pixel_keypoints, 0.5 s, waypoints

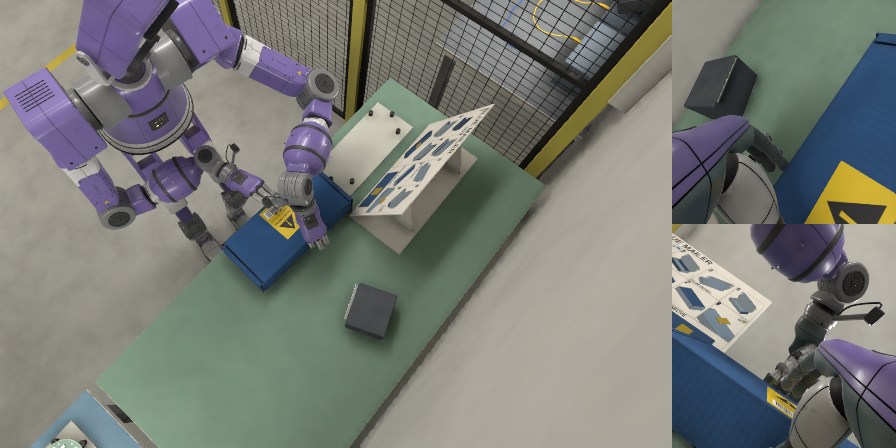R -187 -62 1387, 58 63 52, 58 13 -80, 67, tips 16 11 125, 21 93 126, 4 93 126, -12 94 122. L -78 18 1347, -5 5 100, -43 -90 2, 76, tips 15 1 125, 21 -85 126, 4 -94 125, -13 -95 122. Base. Camera 1349, 2 -34 -94

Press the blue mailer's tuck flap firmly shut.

R393428440413467452432472448t500489499m500500500r500500500 L474482457467467464483517457t500500500i500492499m500500500r500500500 B500500500
